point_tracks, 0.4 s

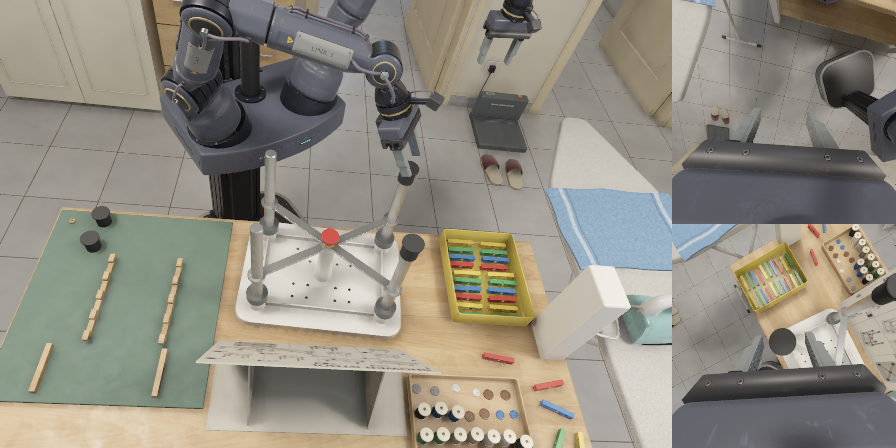R 159 -134 1018, 32 71 63, -41 71 -58, 60. L 416 -433 1259, -13 60 79, -98 3 -18, 65. Base. Camera 1061, 13 -60 -79
0: (396.0, 111.5, 0.943)
1: (415.6, 148.1, 1.042)
2: (403.8, 171.8, 0.995)
10: (512.7, 14.7, 1.165)
11: (478.5, 57.4, 1.251)
12: (508.6, 58.5, 1.267)
base: (0.000, 0.000, 0.000)

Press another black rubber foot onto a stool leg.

0: (339.5, 120.2, 0.908)
1: (366.0, 153.4, 1.011)
2: (352.1, 181.1, 0.966)
10: (512.3, 14.4, 1.164)
11: (478.2, 57.2, 1.251)
12: (508.3, 58.3, 1.266)
